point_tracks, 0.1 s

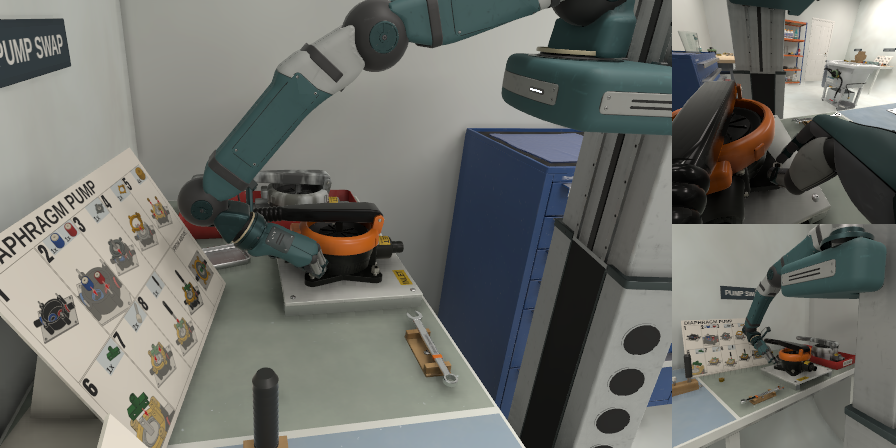R -43 83 866, 27 53 81, 89 19 -42, 2, tips 18 35 123, 16 59 125, 7 44 67. Base. Camera 478, 4 -92 -39
0: (288.1, 235.4, 0.769)
1: (306.2, 267.6, 0.870)
2: (316.7, 270.3, 0.861)
3: (0.018, 0.035, 0.123)
4: (0.016, 0.059, 0.125)
5: (0.007, 0.044, 0.067)
base: (0.000, 0.000, 0.000)

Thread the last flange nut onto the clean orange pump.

0: (288.2, 237.4, 0.770)
1: (306.5, 269.3, 0.871)
2: (316.1, 271.8, 0.863)
3: (0.017, 0.038, 0.123)
4: (0.016, 0.055, 0.124)
5: (0.007, 0.045, 0.066)
